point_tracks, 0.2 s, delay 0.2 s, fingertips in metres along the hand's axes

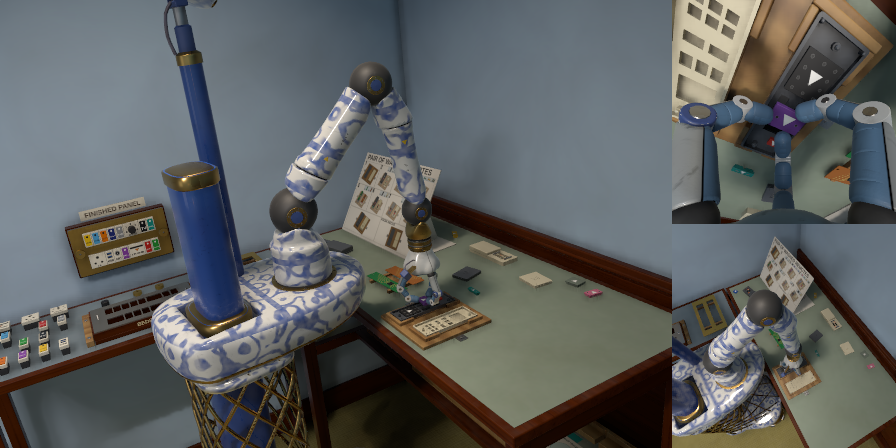R 230 199 1494, 13 93 33, -45 -24 86, 26, tips 0 -20 132, 19 10 132, -20 10 132. Base. Camera 760, -13 -93 -34
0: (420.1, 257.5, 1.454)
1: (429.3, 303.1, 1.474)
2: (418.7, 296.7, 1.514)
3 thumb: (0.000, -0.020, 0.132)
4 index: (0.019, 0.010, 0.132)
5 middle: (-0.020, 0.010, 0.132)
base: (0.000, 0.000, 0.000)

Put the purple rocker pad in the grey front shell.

0: (419.6, 260.0, 1.458)
1: (427.0, 304.4, 1.484)
2: (419.9, 300.0, 1.511)
3 thumb: (0.000, -0.019, 0.131)
4 index: (0.014, 0.009, 0.130)
5 middle: (-0.014, 0.008, 0.130)
